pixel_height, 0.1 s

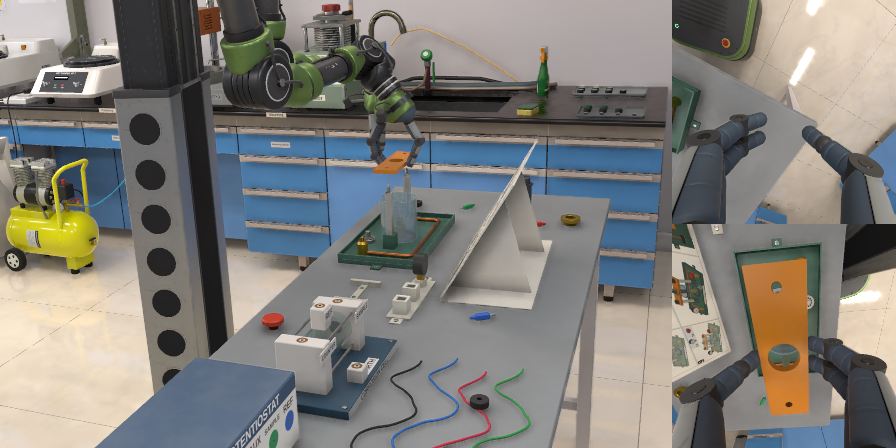R 110 457 1782, 0 100 -1, -93 0 36, 46, tips 0 -32 145, 12 31 147, -12 31 146. L 82 502 2151, 0 100 0, -4 0 100, 38, tips 0 29 145, 12 -27 146, -12 -27 147. Base. Camera 651, -2 32 95, 100 5 0

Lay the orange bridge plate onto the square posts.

R396165180500500500485t500515496i500487497m500488497 L375142149500500500499t500500500i500501500m500500500
